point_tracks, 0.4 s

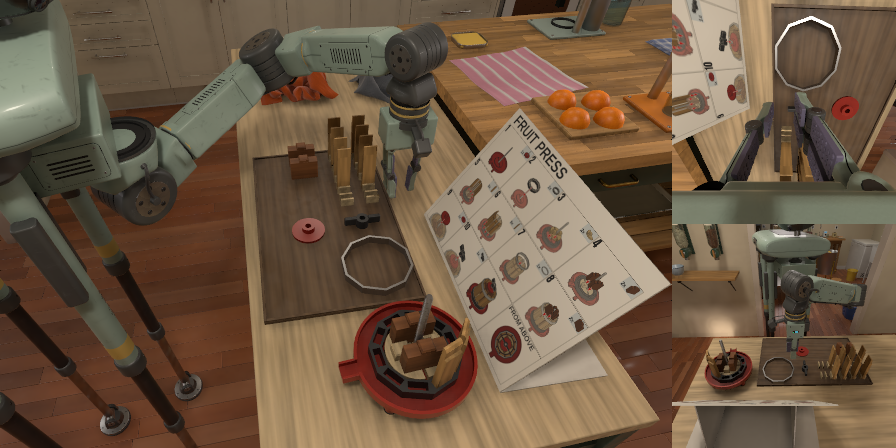R 119 -78 810, 1 70 72, -98 15 -13, 26. Base. Camera 702, 0 -70 -71
0: (405.9, 125.4, 0.724)
1: (410.9, 179.2, 0.813)
2: (387.1, 182.6, 0.807)
base: (0.000, 0.000, 0.000)

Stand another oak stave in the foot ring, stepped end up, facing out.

0: (387.5, 99.4, 0.798)
1: (392.2, 157.0, 0.874)
2: (373.1, 148.7, 0.894)
